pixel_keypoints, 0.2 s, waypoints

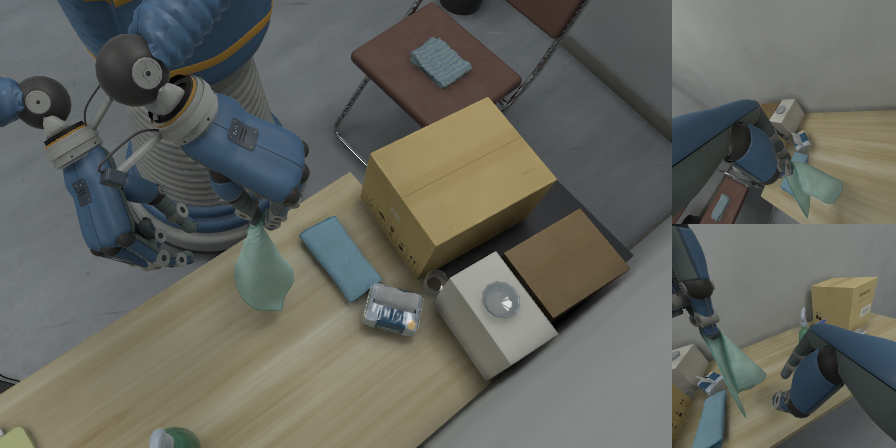R -271 28 1044, 62 35 71, -1 90 -43, 17, tips 26 44 198, 28 105 200, 11 70 120, -19 64 107. L -108 -12 919, -3 43 90, -98 -17 5, 0, tips 26 -59 199, 31 -83 200, 11 -72 101, -18 -68 90. Camera 1915, 7 -43 -90

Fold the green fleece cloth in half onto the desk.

R296481509352507510349532512t500500500i500500500m500500500r500500500 L425431501423499494435499495t502478493i504518494m500501501r500500500
